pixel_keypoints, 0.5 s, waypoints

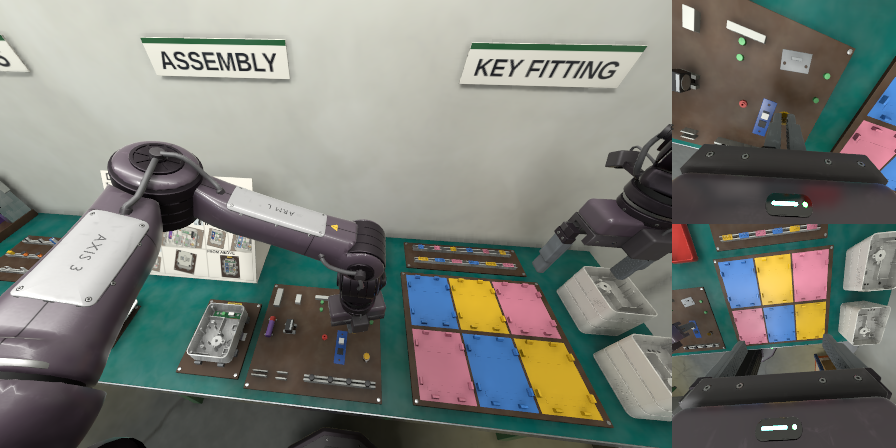R 392 69 405, 0 70 71, 99 8 -8, 110. L 42 239 593, 1 70 71, 99 -12 10, 7. Base. Camera 643, 0 -70 -71

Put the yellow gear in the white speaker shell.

R806480499699557499786568499 L425616461441654464431654468 B500500500
